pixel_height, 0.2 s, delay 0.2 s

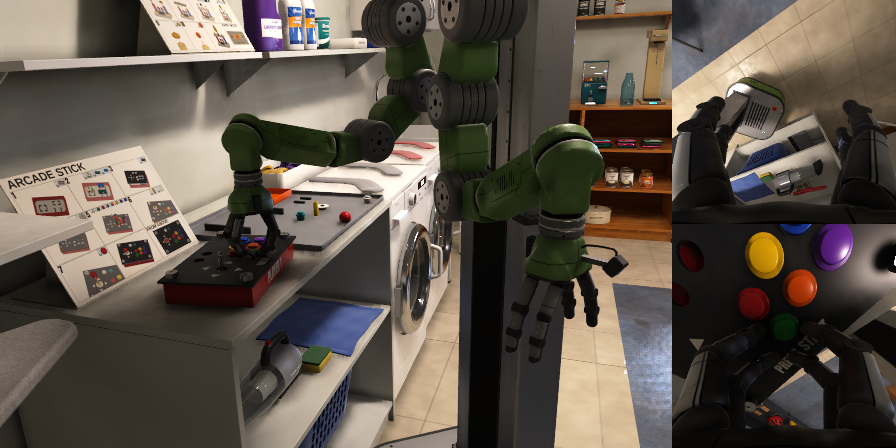R -197 407 1155, 0 100 0, 88 0 47, 38, tips 18 -27 147, 18 27 146, -18 12 143, -18 -13 142. L 298 401 734, 0 100 0, -79 0 -62, 126, tips 18 74 147, 18 -74 147, -18 -74 147, -18 74 147. Base. Camera 477, -1 29 96, 100 5 0

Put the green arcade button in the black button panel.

R254247076500500500501t500502500i500502501m500506501r500494502 L552329075
